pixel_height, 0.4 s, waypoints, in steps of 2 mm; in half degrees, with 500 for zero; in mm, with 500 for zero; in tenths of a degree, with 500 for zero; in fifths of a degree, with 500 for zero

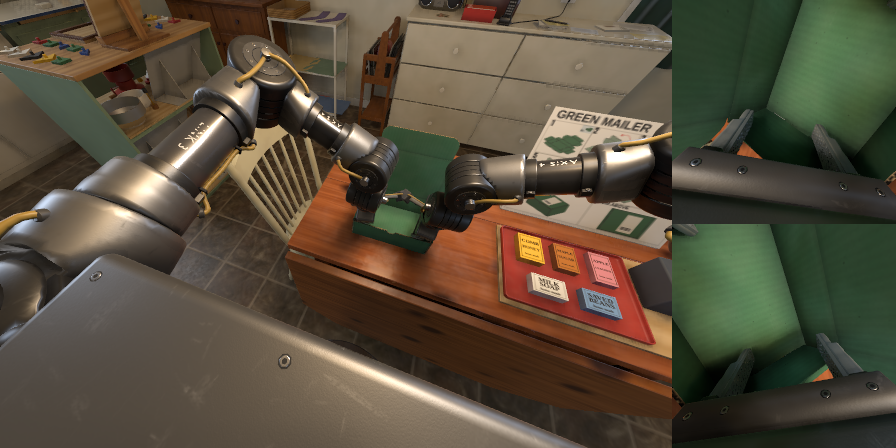R 252 531 394, 11 85 52, 38 -52 76, 83. L 103 531 448, 17 84 51, -16 54 -83, 79. Base. Head 20 55. Camera 1319, 0 81 58, 100 0 0

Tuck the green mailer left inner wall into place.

R421223387500499496502 L365207387499497502502 B500500500
